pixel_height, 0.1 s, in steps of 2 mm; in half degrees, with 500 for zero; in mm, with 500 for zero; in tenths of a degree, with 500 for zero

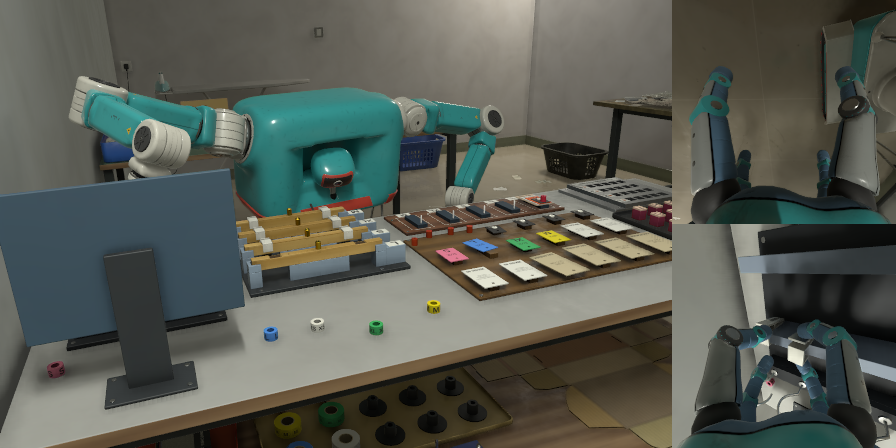R -379 345 842, -45 88 -15, 81 33 -48, 42, tips 0 -27 123, 29 0 124, 0 29 124, -27 0 123. L 346 697 1582, 0 100 0, -46 0 -89, 126, tips 0 73 123, 73 0 123, 0 -73 123, -73 0 123. Base. Camera 1241, -1 33 94, 100 4 0

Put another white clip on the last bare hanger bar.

R112244464500500500496t500500500i498500499m500497499r499500500 L456263272
